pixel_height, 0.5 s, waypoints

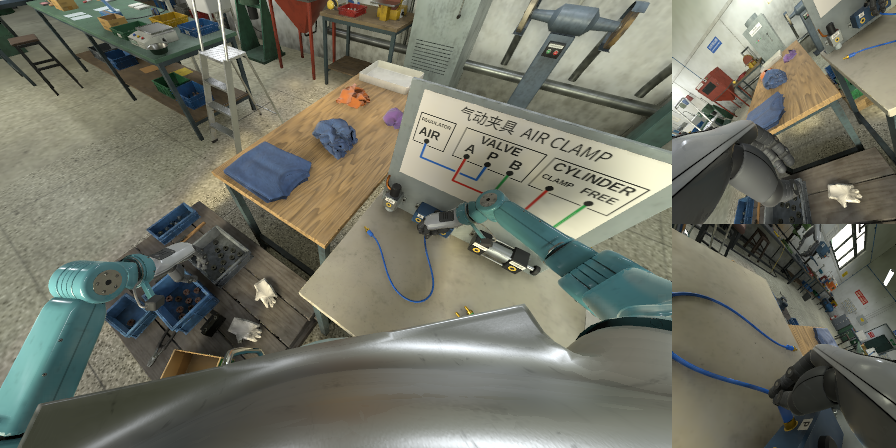R 314 649 402, 3 99 16, -98 0 18, 0, tips 14 46 123, 24 48 125, 8 58 128. L -360 551 227, 0 100 0, -25 0 -97, 20, tips 15 -29 124, 23 -64 126, 6 -64 126. Base. Camera 716, 0 83 56, 100 0 0

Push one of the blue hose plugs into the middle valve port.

R428231069502501499501t502511496i497493498m498487494 L197270165500500500501t500500500i500500500m500500500 B500500500
